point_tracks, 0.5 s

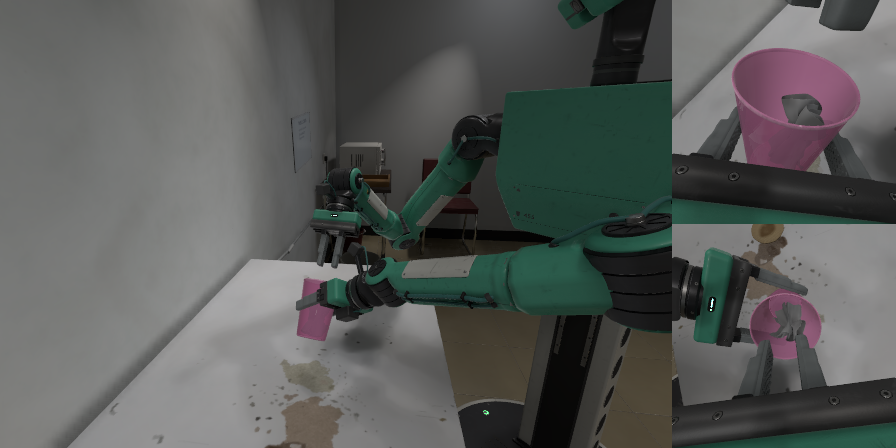R -19 88 794, -20 93 -32, -94 -9 33, 24. L -45 189 763, -70 39 60, 71 35 61, 75. Camera 553, -1 -95 -30
0: (337.2, 213.3, 0.832)
1: (335.8, 261.9, 0.787)
2: (318.1, 259.5, 0.801)
10: (354.5, 293.6, 0.691)
11: (330.4, 311.8, 0.792)
12: (298.3, 303.3, 0.734)

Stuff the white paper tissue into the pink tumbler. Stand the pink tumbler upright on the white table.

0: (336.9, 200.1, 0.848)
1: (340.4, 247.6, 0.799)
2: (313.5, 244.4, 0.821)
10: (361.0, 298.3, 0.701)
11: (335.7, 309.1, 0.808)
12: (306.0, 307.5, 0.746)
